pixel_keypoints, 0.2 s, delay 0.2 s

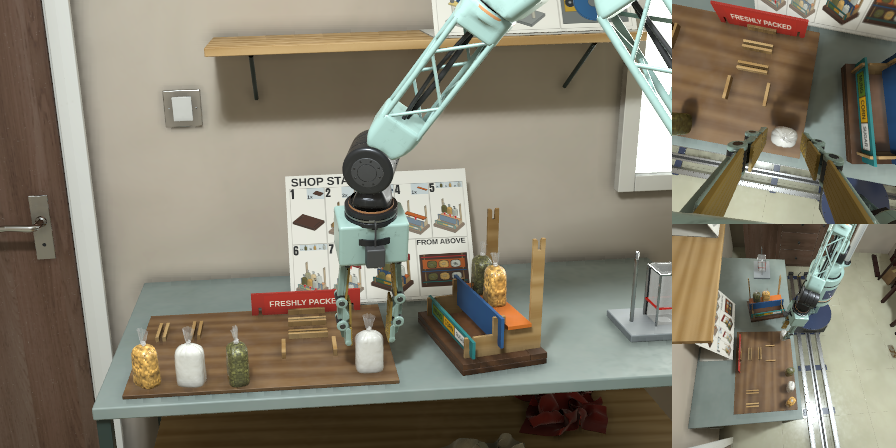R 61 191 1521, 1 87 50, 99 -7 10, 66. Base. Camera 743, -3 -95 -31

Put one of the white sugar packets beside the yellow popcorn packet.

R533584505509668505555662505 B500500500
